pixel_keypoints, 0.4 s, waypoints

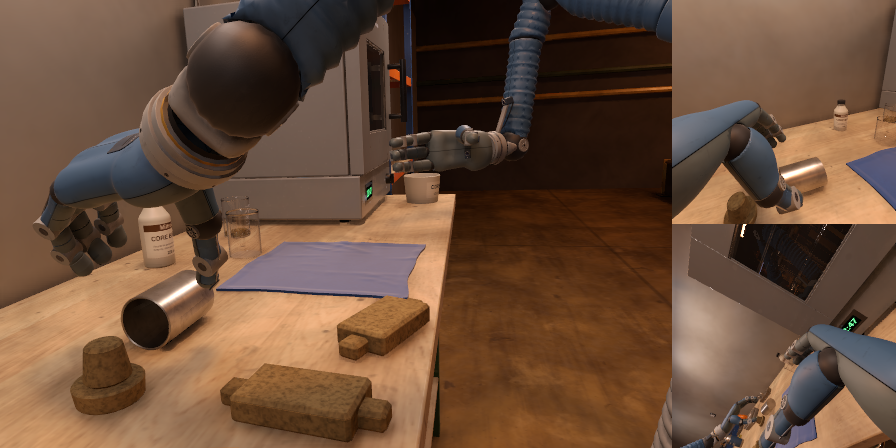R 230 -190 1160, -44 16 -89, -89 4 45, 154, tips 26 -17 196, 37 167 199, 7 168 200, -22 168 194. L -218 37 599, -9 72 68, 94 29 -19, 109, tips 27 -7 198, 37 -142 199, 7 -142 200, -22 -143 194. Camera 272, -5 -98 -20

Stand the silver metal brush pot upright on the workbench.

R608377500 L307453530366585527285543523t500495500i500504500m500501500r500507500
